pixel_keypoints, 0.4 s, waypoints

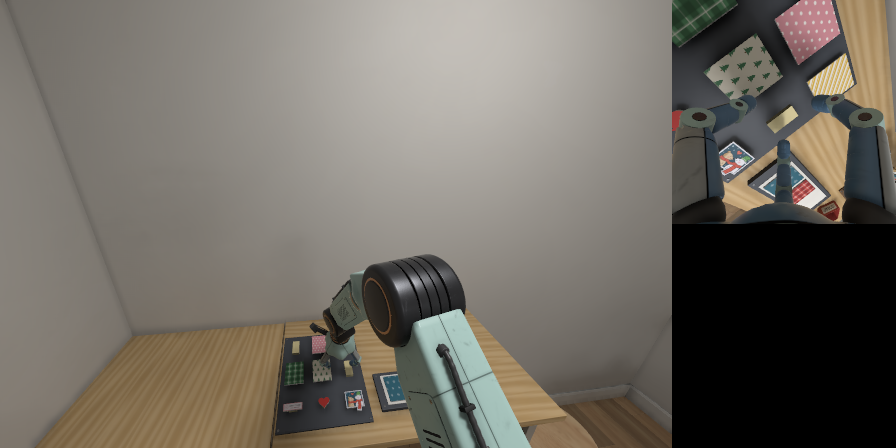R 12 434 776, 0 77 64, 82 -36 44, 70, tips 0 -43 146, 37 21 146, -37 21 146. Base. Camera 739, 0 -94 -34

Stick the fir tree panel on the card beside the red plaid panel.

R485676521472714517497687523t500500501i500500500m500500500 B500500500
